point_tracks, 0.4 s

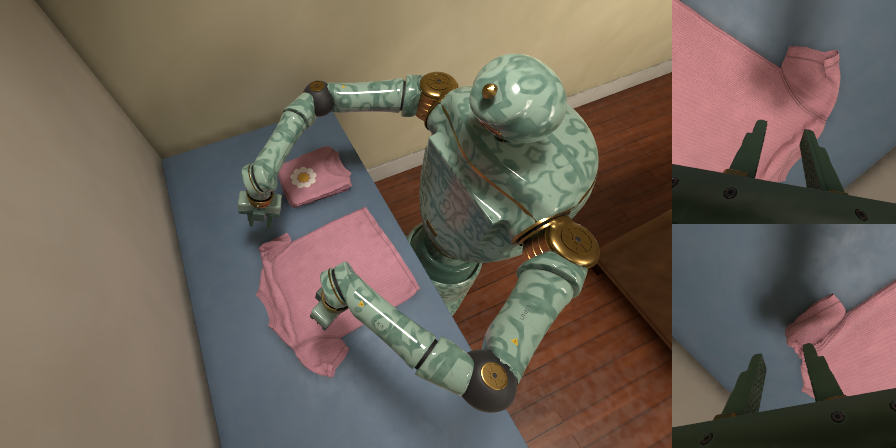R -227 -5 943, -20 52 83, 98 8 19, 40. L -16 232 796, -13 54 83, -65 59 -48, 36. Base. Camera 971, -2 -46 -89
0: (259.2, 197.9, 0.844)
1: (248.9, 220.6, 0.938)
2: (269.5, 222.1, 0.949)
10: (334.7, 298.8, 0.695)
11: (321.1, 323.0, 0.782)
12: (335.8, 306.7, 0.809)
base: (0.000, 0.000, 0.000)

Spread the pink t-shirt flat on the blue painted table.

0: (258.5, 199.0, 0.849)
1: (249.1, 220.0, 0.946)
2: (268.7, 224.8, 0.950)
10: (342.0, 272.9, 0.719)
11: (332.1, 300.0, 0.807)
12: (341.8, 281.7, 0.835)
